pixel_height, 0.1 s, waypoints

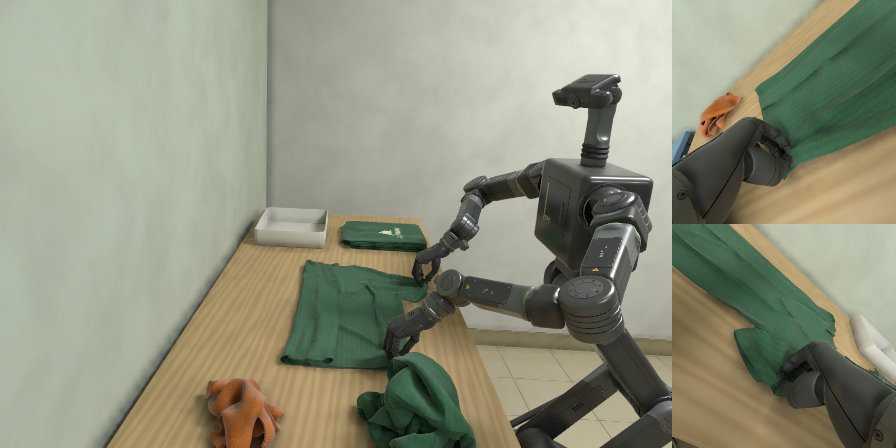R 324 653 1530, -3 100 0, -100 -3 4, 0, tips 15 50 120, 21 59 126, 3 56 125, -12 51 122, -28 53 110. L 188 654 1079, -2 100 0, 100 2 -4, 0, tips 18 -48 121, 25 -61 125, 5 -58 125, -13 -54 122, -28 -55 109. Base. Camera 678, 1 29 96, 100 -5 0

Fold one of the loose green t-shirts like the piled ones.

R424272058t505524486i498477490m502489495r500500500l500500500 L399348042499500500500t502475485i495521491m500509496r500500500 B500500500
